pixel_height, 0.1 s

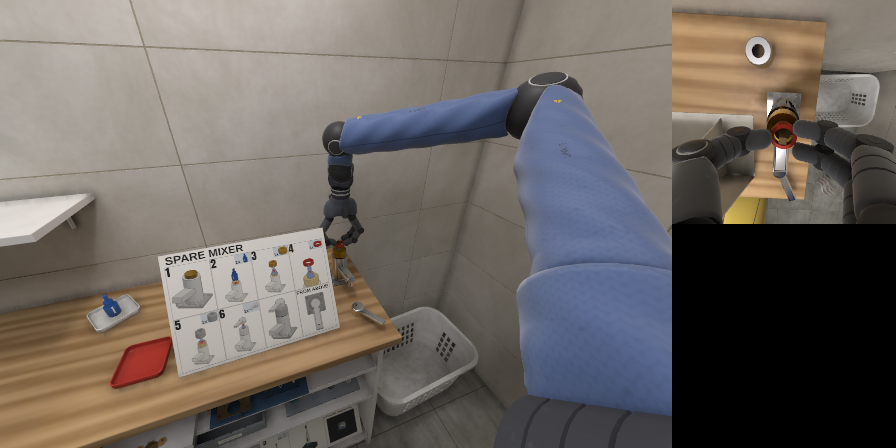R 12 462 710, -1 100 1, 95 0 32, 23, tips 0 -25 159, 15 19 160, -15 21 160. Base. Camera 616, 0 48 88, 100 0 0

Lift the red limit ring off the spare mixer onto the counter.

R338236179500500500485t500503498i500498499m500497499 B500500500
